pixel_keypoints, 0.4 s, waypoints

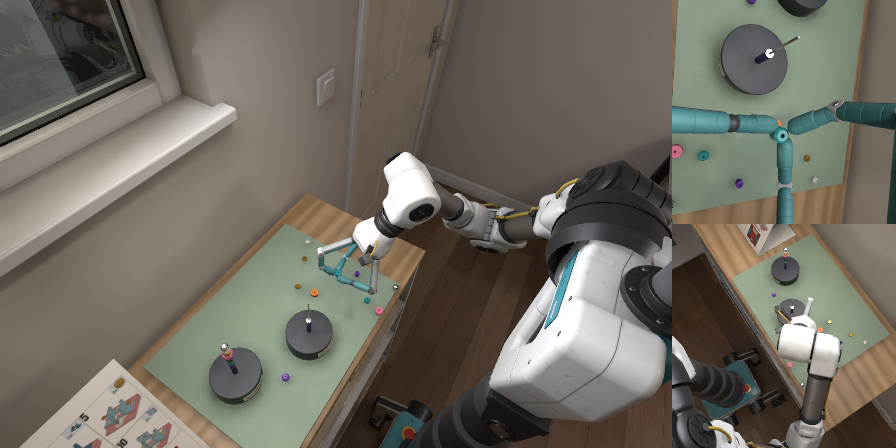R -14 127 865, -55 60 58, -53 -79 32, 12, tips 0 -13 167, 9 5 166, -11 8 167. Camera 1763, 4 -66 -75

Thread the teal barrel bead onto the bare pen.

R500558448474613449468600445t500501499i500500500m502498499
